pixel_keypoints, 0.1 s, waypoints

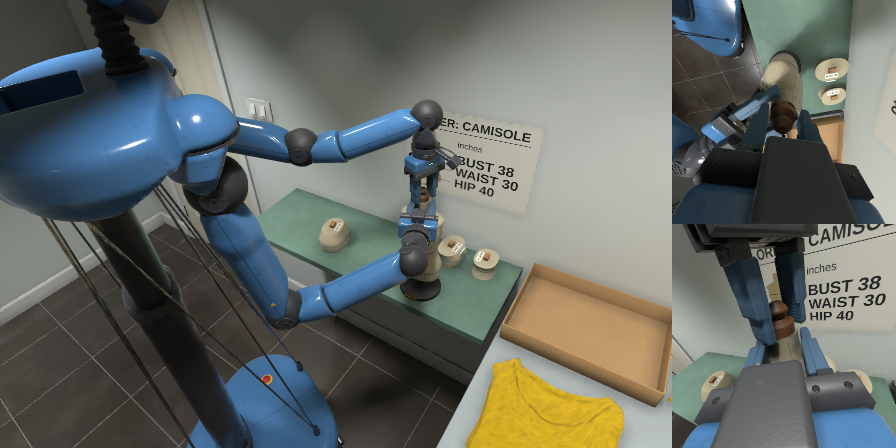R 236 -51 1100, 27 -61 74, 96 9 -28, 45. L 235 -78 1081, 10 78 61, 86 -38 34, 42. Base. Camera 1778, -10 -78 -61

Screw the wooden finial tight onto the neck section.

R579512499576469497594472502 L587396500593447505579463495 B500500500
